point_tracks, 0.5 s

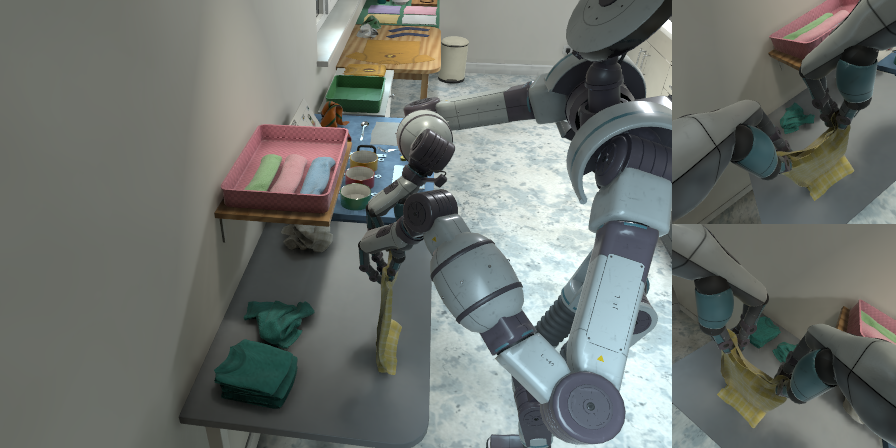R 133 46 1431, 9 90 43, -99 10 -1, 0, tips 21 46 154, 31 62 155, 6 61 154. L 115 115 1335, 13 76 64, 94 12 -33, 0, tips 20 -47 154, 31 -64 155, 6 -63 154. Base. Camera 1892, -1 -83 -56
0: (385.8, 197.6, 1.379)
1: (392.2, 241.1, 1.431)
2: (384.2, 242.0, 1.431)
3: (0.021, 0.046, 0.154)
4: (0.031, 0.062, 0.155)
5: (0.006, 0.061, 0.154)
10: (380.4, 233.6, 1.258)
11: (388.4, 272.8, 1.331)
12: (380.1, 271.5, 1.338)
13: (0.020, -0.047, 0.154)
14: (0.031, -0.064, 0.155)
15: (0.006, -0.063, 0.154)
base: (0.000, 0.000, 0.000)

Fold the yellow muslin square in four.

0: (379.1, 206.0, 1.397)
1: (381.8, 248.6, 1.452)
2: (373.9, 248.9, 1.451)
3: (0.025, 0.082, 0.139)
4: (0.028, 0.039, 0.145)
5: (0.007, 0.053, 0.149)
10: (373.3, 243.0, 1.273)
11: (377.2, 281.6, 1.348)
12: (369.0, 279.6, 1.354)
13: (0.025, -0.081, 0.139)
14: (0.028, -0.039, 0.144)
15: (0.006, -0.054, 0.149)
